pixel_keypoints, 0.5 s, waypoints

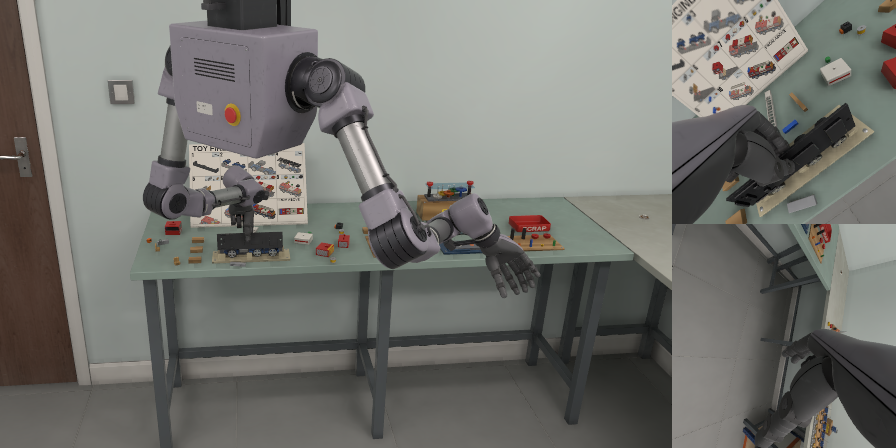R 419 159 1554, 32 92 -21, 57 -1 82, 96, tips 15 -12 123, 26 105 124, 5 106 125, -16 106 122, -40 102 103. L -281 42 2086, 1 98 19, 6 19 -98, 0, tips 15 -40 124, 21 -54 125, 5 -53 125, -12 -42 56, -28 -39 51. Base. Camera 934, 2 -92 -39

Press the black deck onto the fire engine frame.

R655528500 L410463501412519499412516503t503478491i499511496m500511495r500500500l500500500 B500500500
